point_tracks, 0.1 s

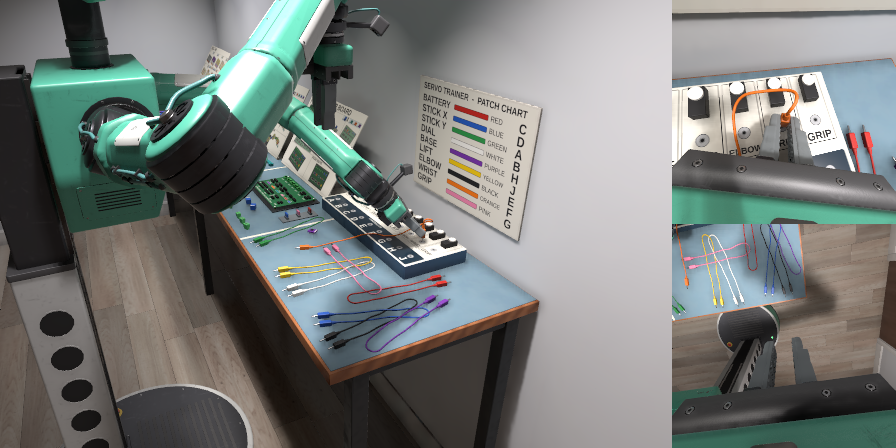R -19 -171 830, 0 90 45, 44 40 -80, 19. L 215 16 1307, 71 59 39, 12 44 -89, 10. Base. Camera 669, 0 -90 -44
0: (322.6, 41.6, 0.776)
1: (318.2, 116.0, 0.845)
2: (328.4, 121.7, 0.814)
10: (387.2, 200.9, 1.261)
11: (419.7, 231.9, 1.294)
12: (416.6, 226.7, 1.320)
base: (0.000, 0.000, 0.000)

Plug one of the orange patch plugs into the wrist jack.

0: (322.7, 41.7, 0.776)
1: (318.2, 116.1, 0.845)
2: (328.4, 121.8, 0.814)
10: (387.1, 204.8, 1.266)
11: (419.0, 234.7, 1.303)
12: (416.9, 231.2, 1.321)
